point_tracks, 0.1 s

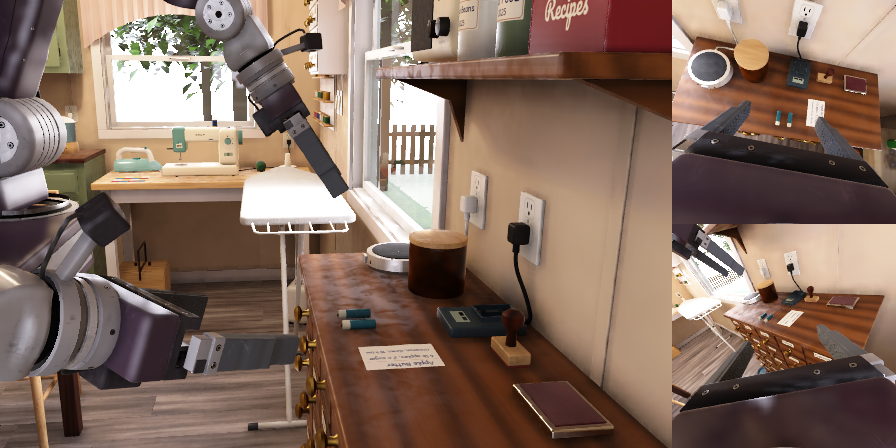R -92 94 538, 56 16 81, 78 22 -59, 110. L -4 -64 834, 54 81 24, 7 24 -97, 110. Camera 348, 1 -97 -24
0: (121.9, 322.8, 0.441)
1: (189.3, 304.5, 0.576)
2: (286.9, 350.1, 0.500)
10: (284.8, 105.3, 0.806)
11: (335.9, 185.8, 0.771)
12: (329.4, 170.8, 0.897)

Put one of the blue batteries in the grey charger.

0: (124.9, 349.4, 0.446)
1: (191.2, 325.3, 0.581)
2: (287.9, 373.6, 0.505)
10: (285.7, 121.4, 0.811)
11: (336.4, 202.1, 0.776)
12: (329.9, 184.9, 0.902)
